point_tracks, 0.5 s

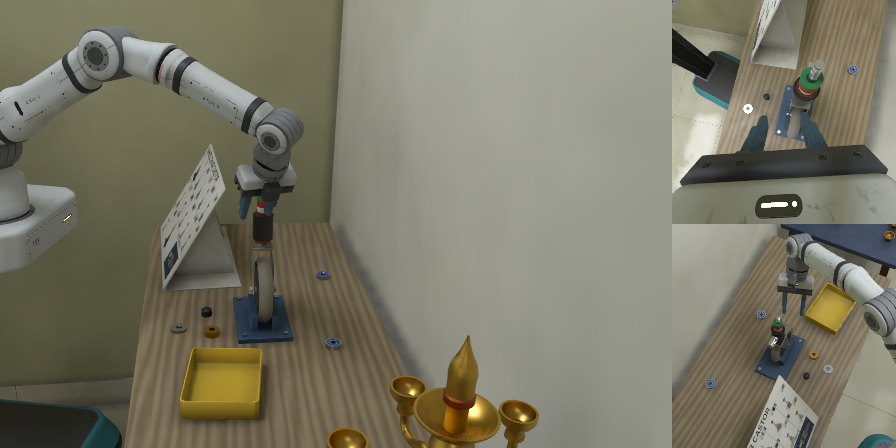R -167 -27 1389, -29 64 71, 88 -12 47, 46. Camera 767, 6 -93 -36
0: (267.2, 169.7, 1.304)
1: (240.0, 211.6, 1.374)
2: (269.3, 208.0, 1.405)

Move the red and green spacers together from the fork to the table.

0: (276.0, 154.6, 1.354)
1: (250.3, 195.3, 1.427)
2: (278.8, 192.5, 1.455)
